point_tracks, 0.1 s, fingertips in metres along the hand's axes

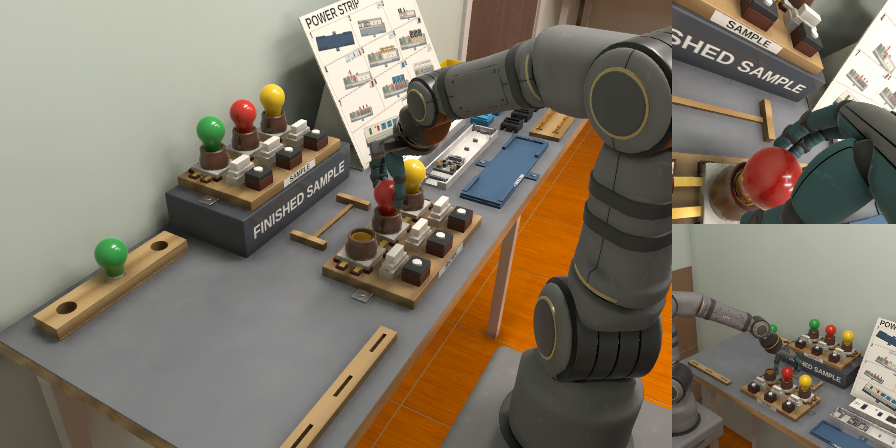R 81 -49 963, 0 84 54, -32 -51 80, 53, tips 13 7 104, 20 72 105, 6 72 105. Base. Camera 578, 0 -84 -54
0: (391.9, 116.7, 0.899)
1: (398.0, 202.4, 0.934)
2: (379.2, 179.8, 0.992)
3 thumb: (0.013, 0.007, 0.104)
4 index: (0.020, 0.072, 0.105)
5 middle: (0.006, 0.072, 0.105)
base: (0.000, 0.000, 0.000)

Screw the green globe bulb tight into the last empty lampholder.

0: (392.3, 116.0, 0.899)
1: (406.9, 198.6, 0.943)
2: (370.2, 181.3, 0.986)
